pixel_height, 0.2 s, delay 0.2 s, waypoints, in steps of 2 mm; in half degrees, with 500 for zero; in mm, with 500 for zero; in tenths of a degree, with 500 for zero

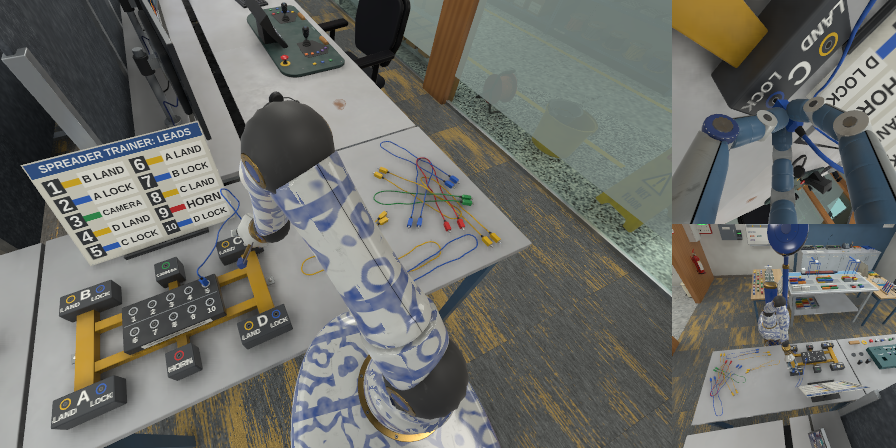R -242 705 475, -44 78 45, -54 -63 56, 3, tips 0 -4 144, 12 4 146, -11 5 147. Base. Camera 1584, 0 81 58, 100 0 0

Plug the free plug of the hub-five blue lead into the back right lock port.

R249233434501501500505t500510494i474489482m526488481
